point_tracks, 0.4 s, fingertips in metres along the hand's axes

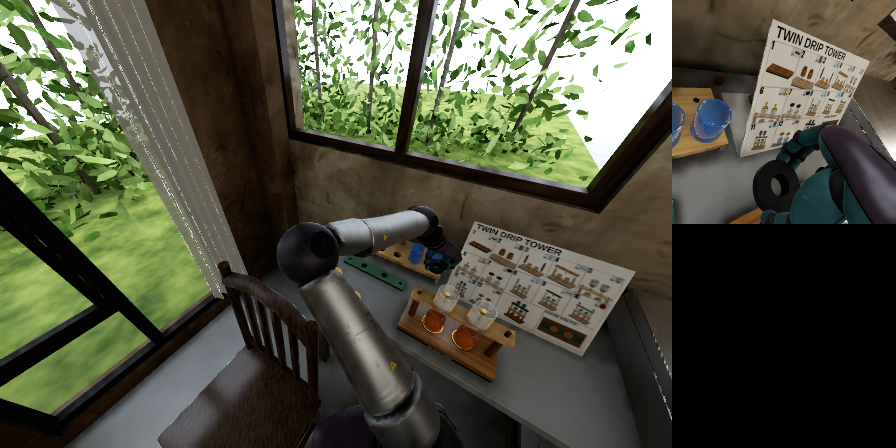R 333 135 734, 0 78 62, 99 -9 11, 49, tips 15 14 124, 24 79 125, 6 79 125, -10 42 57, -22 41 52. Base. Camera 1529, 0 -79 -62
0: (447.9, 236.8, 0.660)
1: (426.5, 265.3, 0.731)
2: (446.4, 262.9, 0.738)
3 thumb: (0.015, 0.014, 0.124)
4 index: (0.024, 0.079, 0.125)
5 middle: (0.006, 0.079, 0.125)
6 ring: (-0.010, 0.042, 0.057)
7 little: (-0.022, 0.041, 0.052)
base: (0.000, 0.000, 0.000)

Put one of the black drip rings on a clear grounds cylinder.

0: (466.1, 242.5, 0.561)
1: (442.5, 275.4, 0.630)
2: (459.2, 271.6, 0.640)
3 thumb: (0.016, 0.032, 0.121)
4 index: (0.023, 0.069, 0.124)
5 middle: (0.006, 0.069, 0.123)
6 ring: (-0.010, 0.043, 0.056)
7 little: (-0.022, 0.042, 0.051)
